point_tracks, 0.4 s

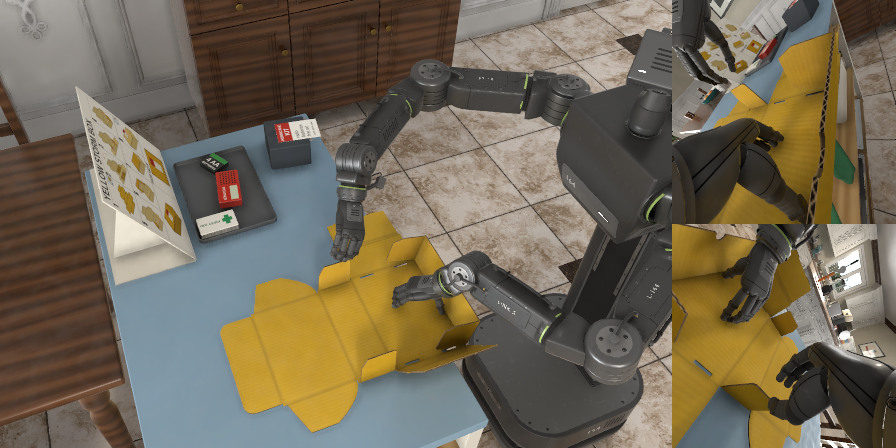R 16 58 1446, -36 72 60, 25 69 -68, 21, tips 13 23 103, 18 56 105, 3 58 105, -10 60 103, -23 62 92. L 187 178 1466, 3 68 73, 92 27 -30, 81, tips 13 11 103, 18 -89 104, 4 -90 105, -10 -90 102, -24 -88 86. Base. Camera 2046, -1 -67 -74
0: (363.3, 209.3, 1.374)
1: (340.0, 242.7, 1.460)
2: (344.8, 256.2, 1.432)
3: (0.013, 0.023, 0.103)
4: (0.018, 0.056, 0.105)
5: (0.003, 0.058, 0.105)
6: (-0.010, 0.060, 0.103)
7: (-0.023, 0.062, 0.092)
10: (422.8, 269.0, 1.379)
11: (441.2, 310.3, 1.451)
12: (397.9, 296.4, 1.481)
13: (0.013, 0.011, 0.103)
14: (0.018, -0.089, 0.104)
15: (0.004, -0.090, 0.105)
16: (-0.010, -0.090, 0.102)
17: (-0.024, -0.088, 0.086)
base: (0.000, 0.000, 0.000)

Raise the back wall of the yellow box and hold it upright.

0: (360.6, 211.8, 1.378)
1: (335.2, 244.1, 1.464)
2: (341.5, 259.7, 1.432)
3: (0.012, 0.019, 0.105)
4: (0.018, 0.060, 0.105)
5: (0.003, 0.060, 0.106)
10: (420.4, 271.9, 1.388)
11: (441.1, 312.6, 1.458)
12: (398.1, 299.8, 1.491)
15: (0.005, -0.093, 0.106)
17: (-0.023, -0.088, 0.086)
